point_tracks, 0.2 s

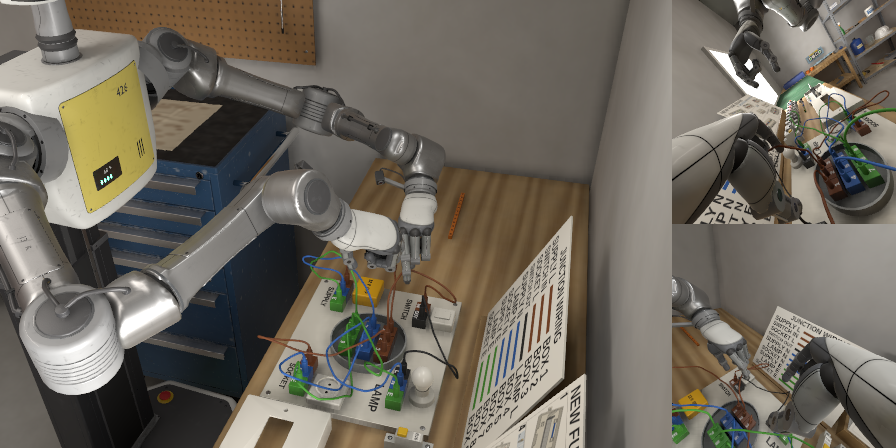R 60 61 1118, 2 57 82, 100 -5 1, 30, tips 13 19 134, 16 83 135, 7 47 80, -11 43 71. L 141 88 1313, -1 97 24, 14 -24 96, 47, tips 12 -7 133, 16 -94 135, 7 -47 80, -10 -43 71. Base. Camera 966, -3 -83 -56
0: (373.1, 217.8, 1.019)
1: (355.9, 260.4, 1.117)
2: (386.1, 258.9, 1.118)
3: (0.013, 0.019, 0.134)
4: (0.016, 0.083, 0.135)
5: (0.007, 0.047, 0.080)
6: (-0.011, 0.043, 0.071)
10: (409.6, 208.2, 1.283)
11: (407.8, 263.0, 1.345)
12: (406.4, 273.5, 1.280)
13: (0.012, -0.007, 0.133)
14: (0.016, -0.094, 0.135)
15: (0.007, -0.047, 0.080)
16: (-0.010, -0.043, 0.071)
base: (0.000, 0.000, 0.000)

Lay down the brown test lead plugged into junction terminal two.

0: (372.7, 217.9, 1.019)
1: (355.4, 260.5, 1.117)
2: (385.6, 259.0, 1.118)
3: (0.014, 0.018, 0.134)
4: (0.016, 0.082, 0.135)
6: (-0.011, 0.044, 0.071)
10: (408.6, 201.2, 1.271)
11: (406.7, 256.8, 1.333)
12: (405.3, 267.1, 1.268)
16: (-0.010, -0.044, 0.071)
